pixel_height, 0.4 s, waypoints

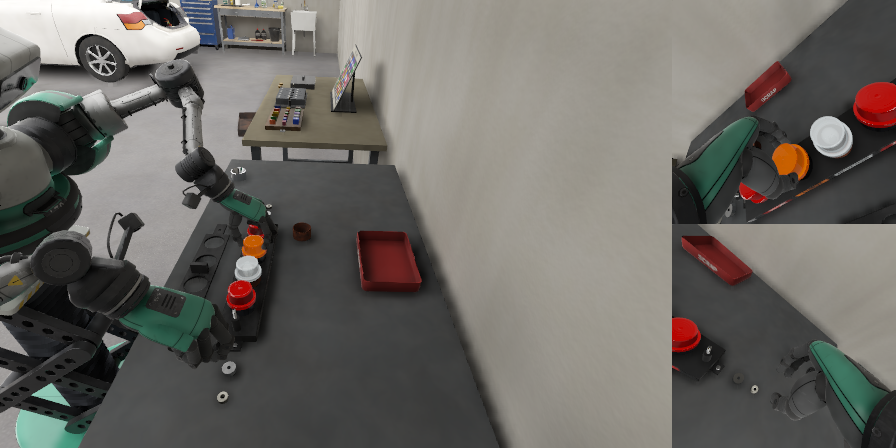R -180 454 299, 1 100 0, 100 -1 3, 31, tips 15 24 124, 23 69 126, 6 70 125, -10 40 66, -21 40 60. L -175 523 638, 0 100 0, -100 0 -2, 41, tips 14 -19 124, 24 -75 126, 6 -76 125, -10 -43 56, -22 -42 51. Base. Camera 596, 3 58 81, 100 -5 0

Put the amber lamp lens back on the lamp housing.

R191365142500500500499t500500500i500500500m500500500r500500500l500500499 L251235095500500500503t500502500i500498500m500499500r500501501l500500500 B500500500
